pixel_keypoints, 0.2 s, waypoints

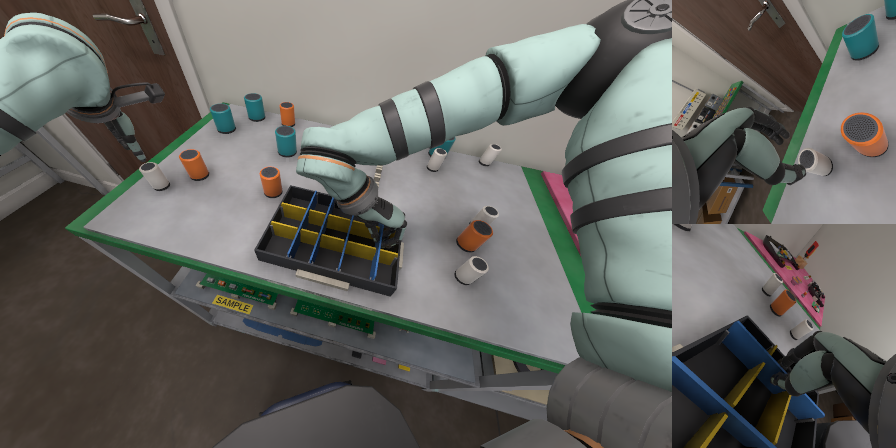R 86 28 432, -1 62 79, 98 16 -12, 0, tips 13 34 103, 18 43 106, 3 43 105. L -401 -150 448, -8 60 79, 71 59 -38, 42, tips 12 -12 104, 18 -67 105, 4 -67 105. Base. Head -17 38. Camera 412, 8 -60 -80

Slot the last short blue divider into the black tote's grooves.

R560462518538523515547527518t500523489i498481490m501491495 L253288497307399495294376500t500500500i500500500m500500500 B500500500
